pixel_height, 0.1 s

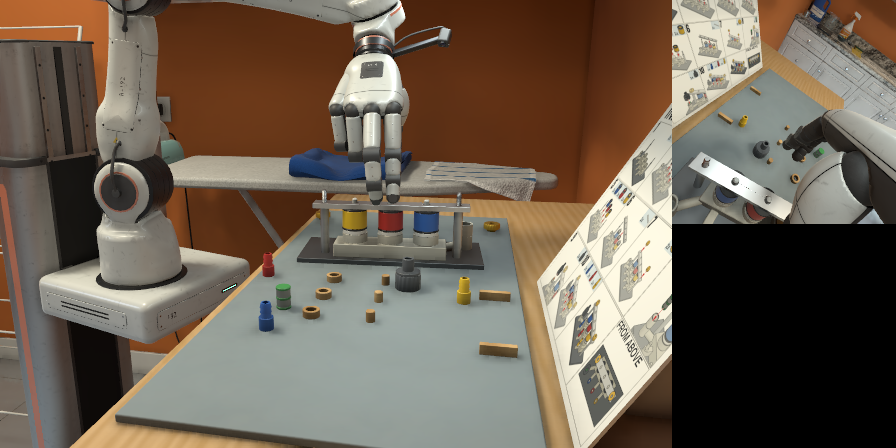R 81 180 934, 7 100 1, -17 2 -98, 136, tips 22 -15 175, 33 148 177, 8 141 178, -14 57 94, -30 55 85. Base. Camera 320, 0 26 97, 100 1 0

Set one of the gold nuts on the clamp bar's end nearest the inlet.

R389178141t500504500i501498500m501502500r500500500l500501499
